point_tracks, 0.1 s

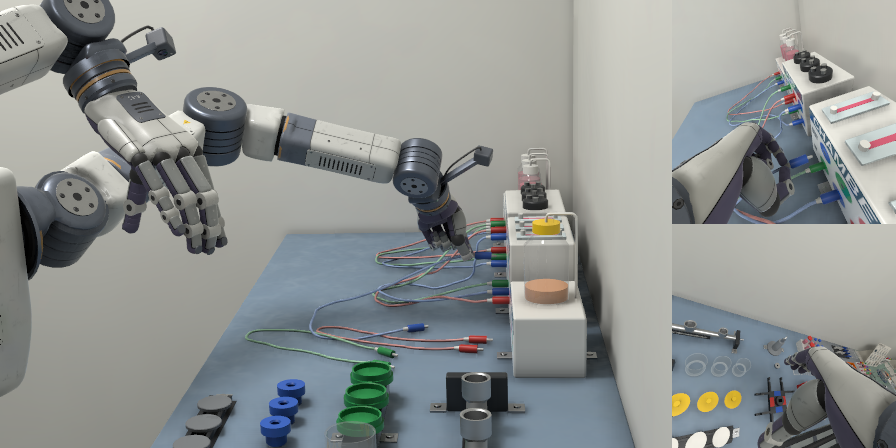R -160 5 1091, 5 97 25, 78 12 -61, 96, tips 15 -12 123, 21 106 124, 4 106 125, -13 107 122, -28 104 102. L 222 60 1860, 41 90 18, -4 21 -98, 0, tips 17 -37 107, 19 -52 108, 6 -44 66, -10 -42 59, -22 -41 54. Base. Camera 614, -5 -97 -25
0: (159.6, 105.6, 1.061)
1: (130.6, 220.8, 1.127)
2: (212.8, 235.5, 1.056)
3: (0.015, -0.012, 0.123)
4: (0.021, 0.106, 0.124)
5: (0.004, 0.106, 0.125)
6: (-0.013, 0.107, 0.122)
7: (-0.028, 0.104, 0.102)
10: (440.7, 194.1, 1.839)
11: (469.3, 260.7, 1.851)
12: (468.3, 257.7, 1.870)
13: (0.017, -0.037, 0.107)
14: (0.019, -0.052, 0.108)
15: (0.006, -0.044, 0.066)
16: (-0.010, -0.042, 0.059)
17: (-0.022, -0.041, 0.054)
base: (0.000, 0.000, 0.000)

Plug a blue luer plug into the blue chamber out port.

0: (159.4, 105.5, 1.061)
1: (130.4, 220.8, 1.127)
2: (212.5, 235.4, 1.056)
10: (442.6, 193.5, 1.837)
11: (471.2, 260.1, 1.849)
12: (470.2, 257.2, 1.869)
13: (0.018, -0.040, 0.105)
14: (0.019, -0.049, 0.107)
15: (0.006, -0.044, 0.065)
